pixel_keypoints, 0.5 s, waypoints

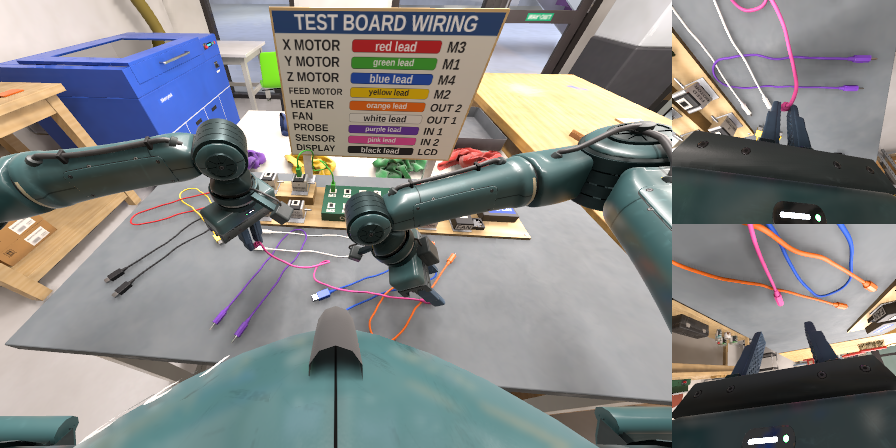R 181 111 431, 66 57 49, 12 -72 69, 56. L -166 34 463, -9 62 78, -62 57 -53, 11. Base. Head 0 47. Camera 467, 0 -68 -73

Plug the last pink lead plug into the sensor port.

R552546526595620508589566506 L403461499413528506421519494 B500500500 E501500
